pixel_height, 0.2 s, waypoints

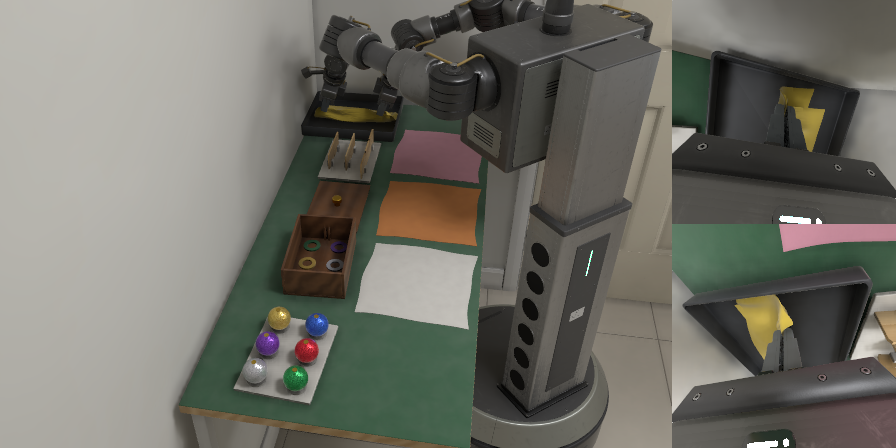R 102 1061 1954, -25 92 30, -21 25 -94, 2. L -72 1061 1991, -25 92 31, 21 -26 94, 3. Base. Camera 1120, -2 61 79, 100 4 0

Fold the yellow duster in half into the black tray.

R379117044497500501498 L323112044497500501503 B500500500
